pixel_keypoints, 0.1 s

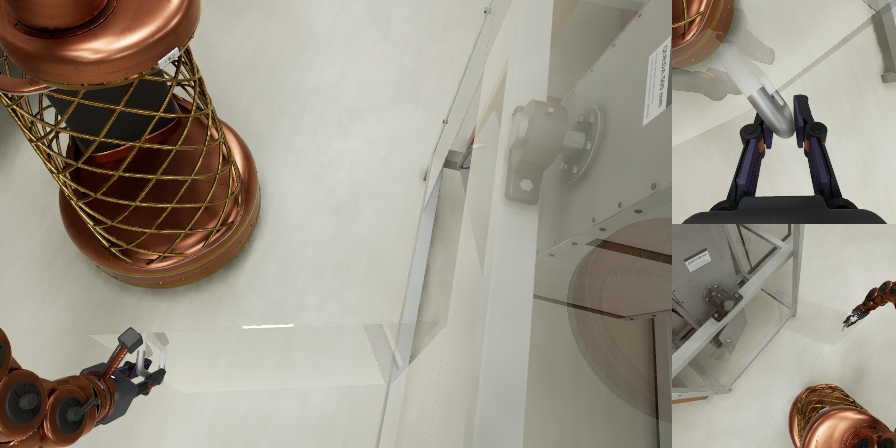R -305 243 812, 21 4 98, 85 48 -20, 18. Camera 1421, 4 -44 -90

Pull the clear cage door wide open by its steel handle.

R264753500302708501325732498
